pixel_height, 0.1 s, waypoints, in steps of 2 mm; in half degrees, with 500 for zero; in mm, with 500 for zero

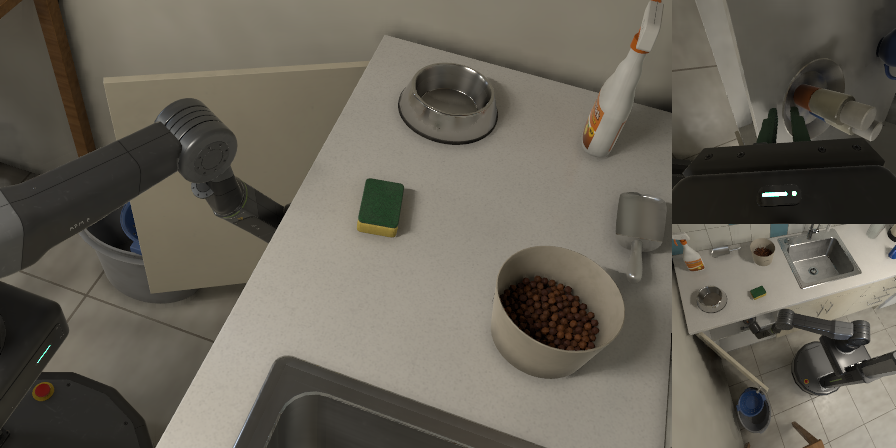R 130 1258 877, 49 86 -18, 81 -52 -29, 18. Camera 1804, 5 76 64, 100 -7 0

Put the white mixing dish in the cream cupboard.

R355290274500500500502
